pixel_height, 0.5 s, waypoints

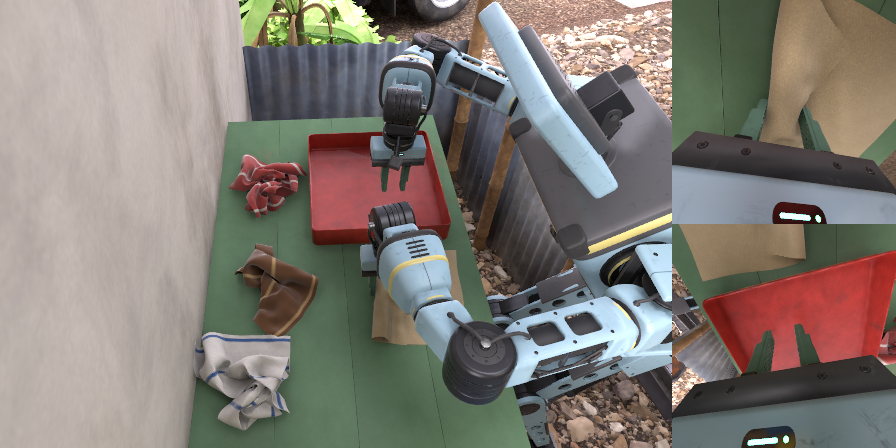R 128 846 904, -1 100 -1, -100 -2 -6, 30. L 106 956 699, 0 100 1, 100 0 5, 44. Base. Camera 974, 0 73 68, 100 0 0

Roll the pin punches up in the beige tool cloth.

R392184128 L383287018500500500499 B500500500
